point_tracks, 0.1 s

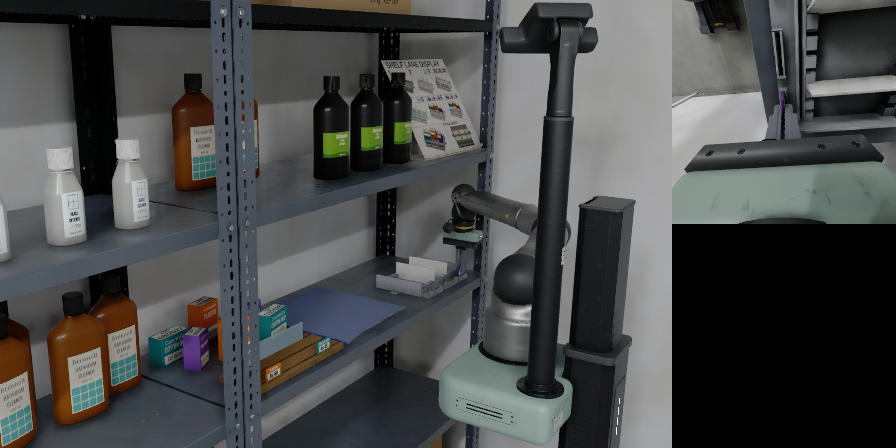R 384 134 2275, 0 97 25, -82 -14 56, 3. Base. Camera 1554, 0 -97 -23
0: (462.0, 228.9, 2.245)
1: (463.9, 267.4, 2.268)
2: (457.1, 266.1, 2.281)
base: (0.000, 0.000, 0.000)

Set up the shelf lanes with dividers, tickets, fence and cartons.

0: (462.1, 230.1, 2.247)
1: (463.5, 268.7, 2.269)
2: (457.5, 267.6, 2.280)
